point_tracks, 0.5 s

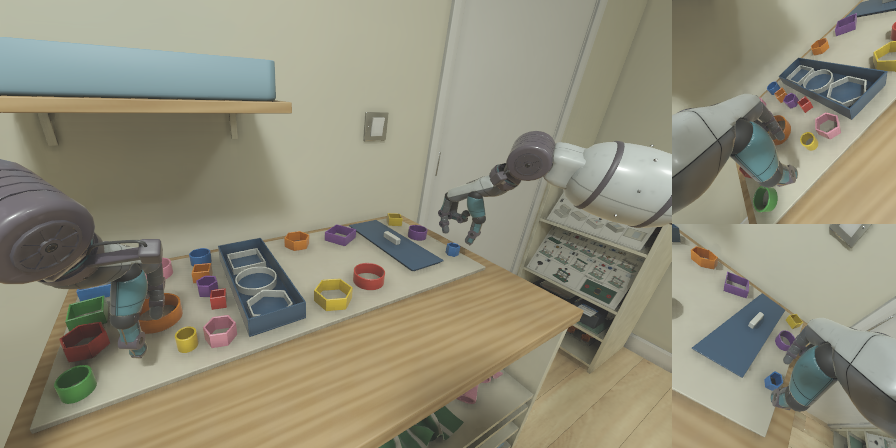R 324 22 796, -3 91 40, -52 -36 77, 33, tips 21 21 153, 22 95 155, 9 54 93. L -284 152 450, -4 91 40, 21 40 -89, 34, tips 22 -20 153, 22 -95 155, 8 -54 93. Base. Camera 1288, 4 -91 -40
0: (465.8, 187.9, 0.747)
1: (465.2, 235.2, 0.775)
2: (448.4, 227.6, 0.817)
3: (0.021, 0.021, 0.153)
4: (0.022, 0.095, 0.155)
5: (0.009, 0.054, 0.093)
10: (126.8, 254.8, 0.401)
11: (139.2, 337.7, 0.425)
12: (152.1, 312.3, 0.474)
13: (0.022, -0.020, 0.153)
14: (0.022, -0.095, 0.155)
15: (0.008, -0.054, 0.093)
base: (0.000, 0.000, 0.000)

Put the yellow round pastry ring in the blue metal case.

0: (465.8, 188.0, 0.748)
1: (465.2, 235.2, 0.776)
2: (448.4, 227.6, 0.817)
4: (0.021, 0.095, 0.154)
10: (162.0, 250.4, 0.423)
11: (171.8, 329.5, 0.448)
12: (180.9, 306.1, 0.496)
13: (0.022, -0.021, 0.153)
15: (0.008, -0.055, 0.093)
